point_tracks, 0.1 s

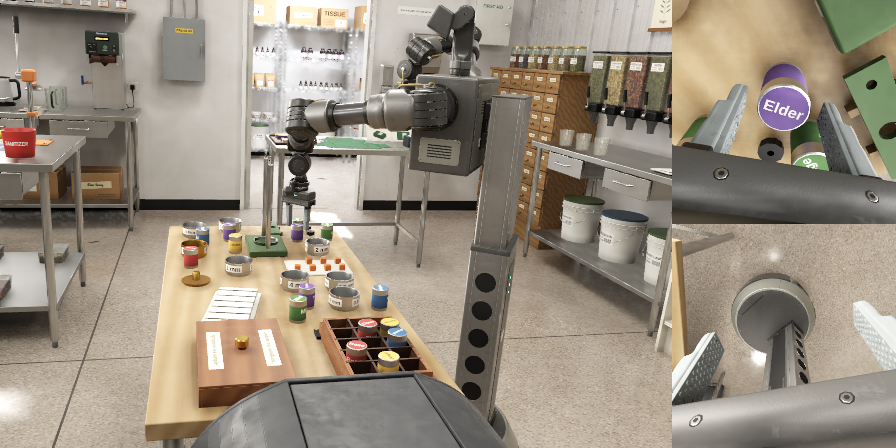R 260 -371 2328, -6 96 26, 79 -12 61, 110. L -132 1 2112, -5 96 26, -84 -18 50, 60. Base. Camera 625, 6 -96 -26
0: (406.4, 92.9, 2.297)
1: (391.1, 125.6, 2.289)
2: (415.8, 124.8, 2.368)
10: (297.9, 189.0, 2.081)
11: (287.2, 221.1, 2.132)
12: (306.2, 225.4, 2.092)
base: (0.000, 0.000, 0.000)

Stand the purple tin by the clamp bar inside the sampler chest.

10: (297.9, 190.2, 2.082)
11: (287.1, 222.2, 2.134)
12: (306.1, 226.5, 2.093)
